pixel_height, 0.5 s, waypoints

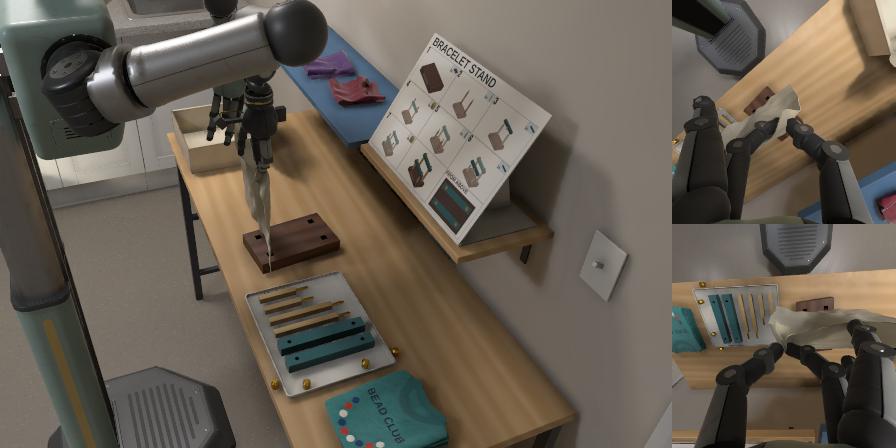R -140 747 1167, -1 100 -2, -41 2 91, 0, tips 0 -10 144, 23 77 145, 0 8 146, -23 77 145. L -226 749 1368, -3 99 10, 33 -8 94, 0, tips 0 10 146, 23 -85 143, 0 -7 148, -23 -85 143. Base. Camera 1113, 2 61 79, 100 -3 0

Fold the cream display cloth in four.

R260164366500500499500t500505497i500501500m500492496r500501500 L233119364500500499500t500480490i500496497m500528484r500496497 B494643500
